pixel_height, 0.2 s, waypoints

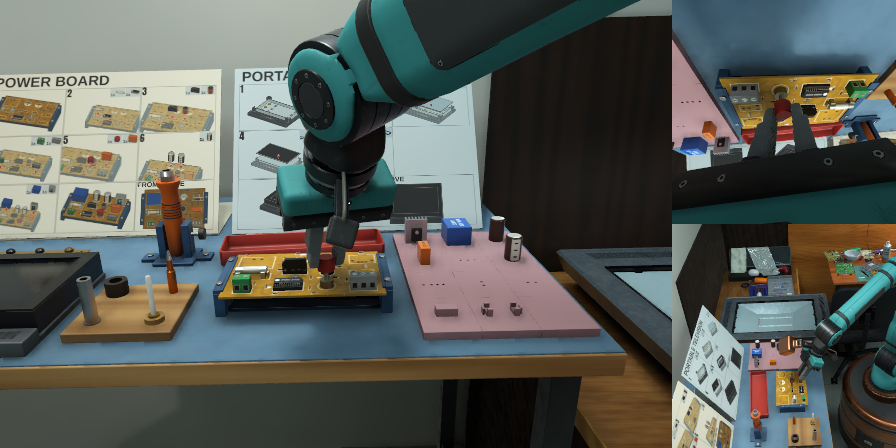R -17 219 530, -13 87 48, -96 0 -27, 19. Camera 283, -1 33 94, 100 2 0

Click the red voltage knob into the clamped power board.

R325259056501501500490
